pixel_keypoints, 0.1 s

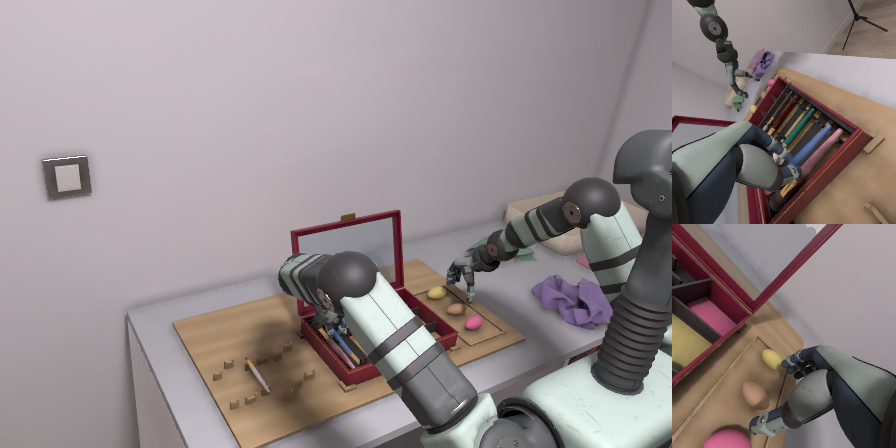R 307 163 1390, -8 89 44, -37 -44 82, 72, tips 13 -3 105, 18 81 105, 3 81 105, -10 83 102. L -1 230 1194, -12 86 50, -84 18 -52, 0, tips 13 -30 104, 14 -47 106, 5 -37 56, -8 -35 50. Base. Camera 1670, 8 -89 -45

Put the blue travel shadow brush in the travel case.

R631533500633612498611581502t500500500i500501500m500500500r500500500 L521596516510662518515660515t501494498i501506498m500500499r500500500 B500500500
